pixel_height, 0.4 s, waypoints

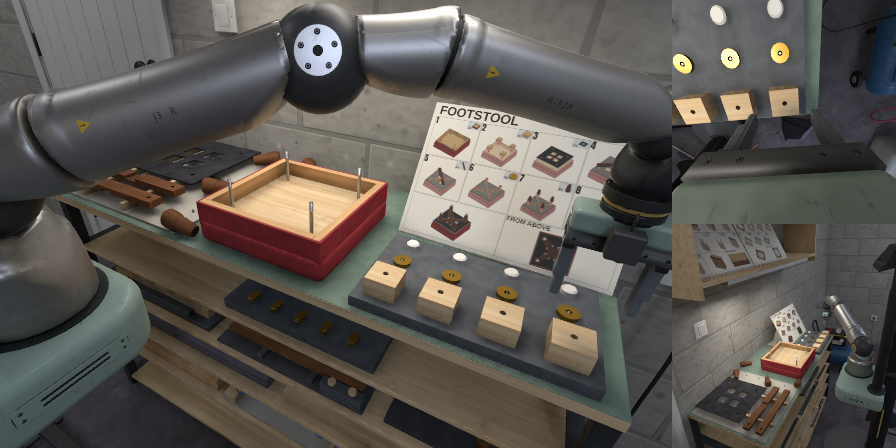R 344 324 384, 0 100 0, 87 0 -49, 76. Base. Camera 457, 1 51 86, 100 -2 0

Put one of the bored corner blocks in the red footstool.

R575333063500499500500 B500500500
